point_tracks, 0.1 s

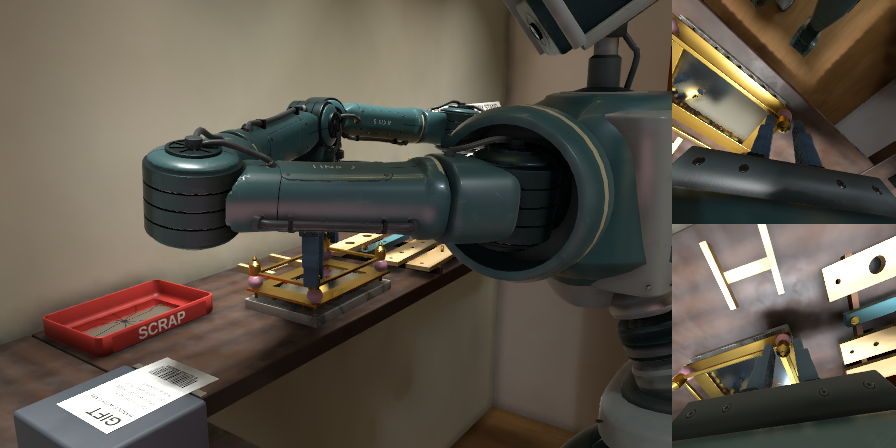R -19 24 1072, 2 97 23, 68 -18 71, 26. L -31 71 869, 1 97 23, -15 23 -96, 26. Base. Camera 1191, -2 -97 -23
0: (322.7, 168.1, 1.045)
1: (314.8, 239.6, 1.056)
2: (333.4, 234.3, 1.089)
10: (311.3, 189.0, 0.841)
11: (309.5, 278.5, 0.847)
12: (315.5, 268.4, 0.891)
base: (0.000, 0.000, 0.000)

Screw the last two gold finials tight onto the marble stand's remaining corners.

0: (322.2, 167.9, 1.044)
1: (320.2, 240.2, 1.050)
2: (327.7, 233.4, 1.094)
10: (311.0, 188.7, 0.841)
11: (317.5, 277.8, 0.848)
12: (307.8, 268.4, 0.890)
